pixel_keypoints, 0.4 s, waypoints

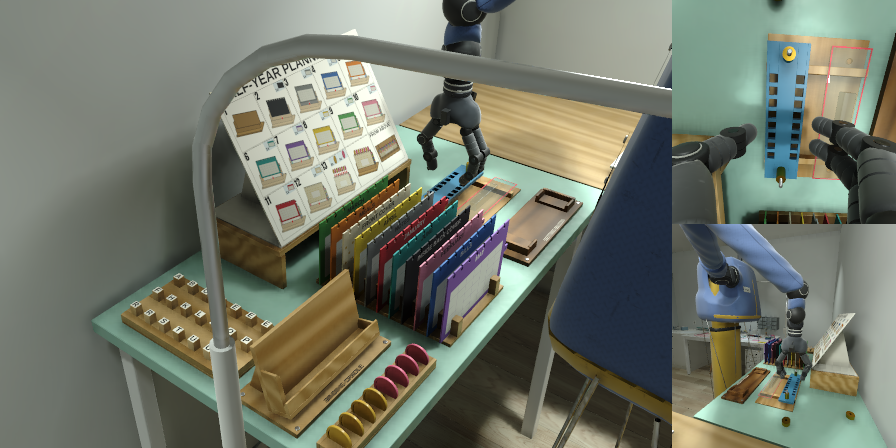R 251 -124 1583, 0 84 55, 79 33 -51, 65, tips 0 -45 177, 15 43 178, -15 43 178. Base. Camera 856, 0 -83 -56

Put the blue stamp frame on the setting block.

R616363515594428515629445513t500500500i500500500m500500500 B500500500
